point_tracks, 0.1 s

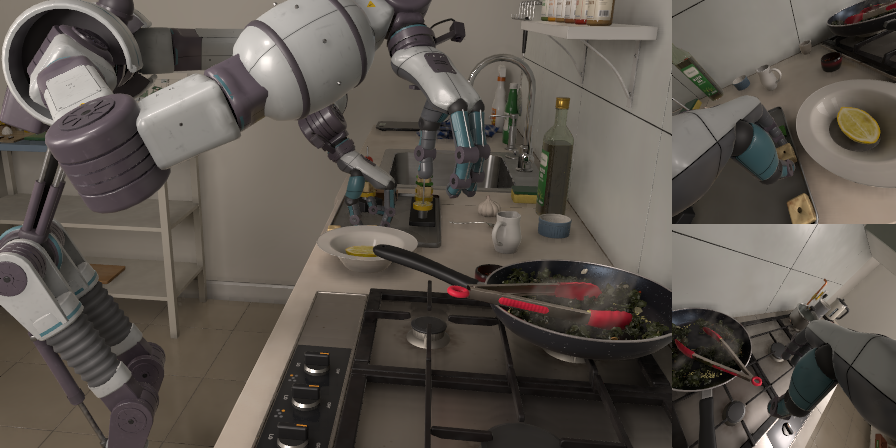R 147 -68 869, -3 95 30, 39 29 -88, 76, tips 21 10 153, 30 106 155, 5 106 155. L 78 7 1402, -3 99 14, -100 -4 9, 12, tips 21 -34 153, 23 -78 154, 9 -54 88. Base. Camera 480, 0 -95 -32
0: (451.0, 82.7, 0.833)
1: (425.5, 165.4, 0.911)
2: (463.6, 181.0, 0.827)
3: (0.021, 0.010, 0.153)
4: (0.030, 0.106, 0.155)
5: (0.005, 0.106, 0.155)
10: (372.5, 171.2, 1.385)
11: (363.4, 225.7, 1.404)
12: (377.9, 226.3, 1.401)
13: (0.021, -0.034, 0.153)
14: (0.023, -0.078, 0.154)
15: (0.009, -0.054, 0.088)
base: (0.000, 0.000, 0.000)

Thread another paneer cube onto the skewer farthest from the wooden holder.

0: (450.9, 82.7, 0.833)
1: (425.5, 165.4, 0.911)
2: (463.6, 181.0, 0.826)
3: (0.022, 0.010, 0.153)
4: (0.030, 0.107, 0.155)
10: (376.2, 159.1, 1.385)
11: (369.6, 214.0, 1.403)
12: (378.8, 214.3, 1.401)
13: (0.022, -0.043, 0.151)
14: (0.025, -0.069, 0.153)
15: (0.009, -0.054, 0.084)
